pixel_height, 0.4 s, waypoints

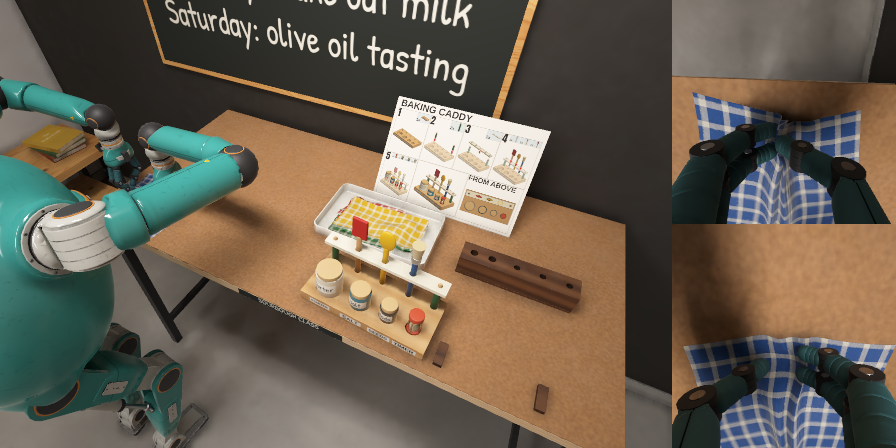R -472 799 872, -1 100 0, -47 -1 -88, 26, tips 0 -23 145, 12 21 147, -12 19 146. L -648 799 969, 0 100 1, 47 -1 88, 0, tips 0 1 141, 12 -15 146, -12 -14 146. Base. Camera 828, 0 71 70, 100 0 0

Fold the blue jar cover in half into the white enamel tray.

R177201036500500500522t500489500i500511500m500513500 L131180036t500483490i500519492m500520491 B500500500
